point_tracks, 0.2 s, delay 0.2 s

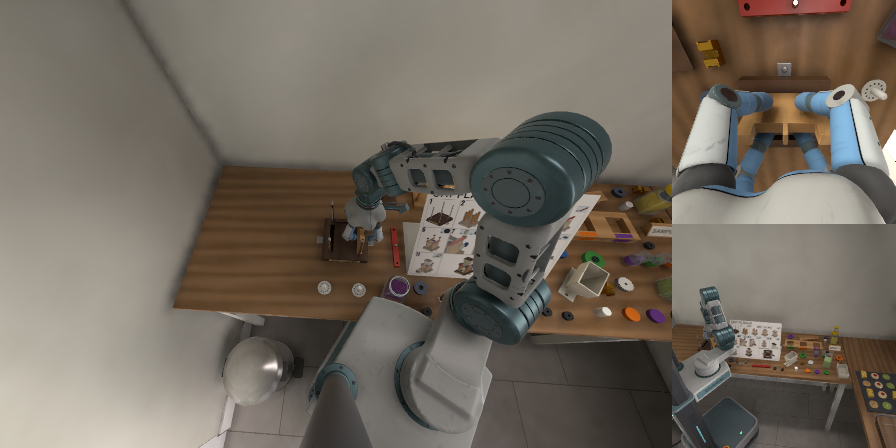R 77 18 744, -1 47 88, -75 58 -32, 43, tips 0 -31 157, 31 0 157, 0 31 157, -31 0 157. Base. Head 34 62. Camera 758, 0 -47 -88
0: (364.8, 208.2, 0.638)
1: (367.3, 222.8, 0.754)
2: (352.7, 234.9, 0.734)
3: (0.000, -0.031, 0.157)
4: (0.031, 0.000, 0.157)
5: (0.000, 0.031, 0.157)
6: (-0.031, 0.000, 0.157)
base: (0.000, 0.000, 0.000)
head: (0.592, 1.081)

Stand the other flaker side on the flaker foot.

0: (364.9, 207.7, 0.636)
1: (367.5, 222.4, 0.752)
2: (352.7, 234.5, 0.731)
